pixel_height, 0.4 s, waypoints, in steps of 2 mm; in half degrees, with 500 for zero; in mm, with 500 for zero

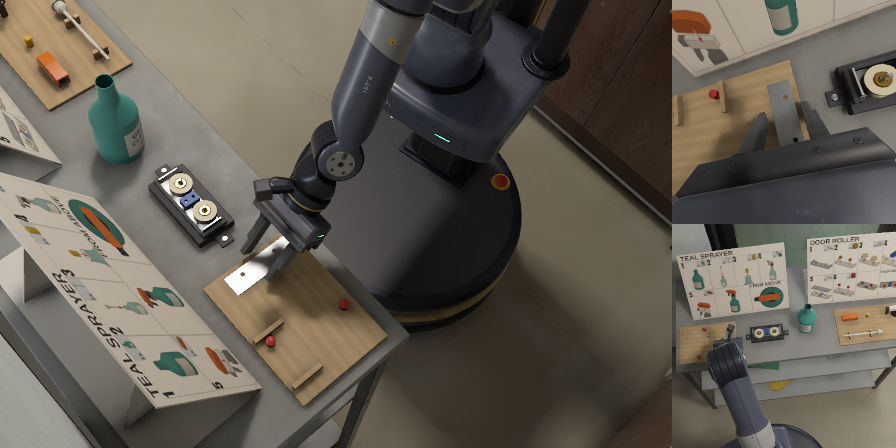R -25 1108 534, -47 78 -42, -67 0 74, 48. Camera 1917, 7 88 48, 100 -8 0

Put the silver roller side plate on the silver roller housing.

R260261402
